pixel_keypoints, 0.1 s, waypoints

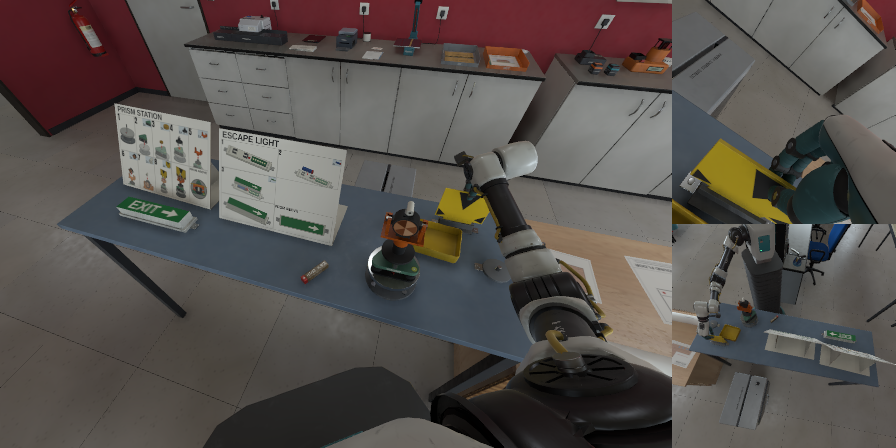R 408 -88 784, 0 67 74, 29 -71 64, 0, tips 15 40 124, 25 53 125, 8 53 125, -10 41 63, -21 39 57. Base. Camera 674, 0 -66 -75

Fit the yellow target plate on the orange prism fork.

R649406499632459499632452499t505537479i495484491m496481489r500500498l501501498 B500500500
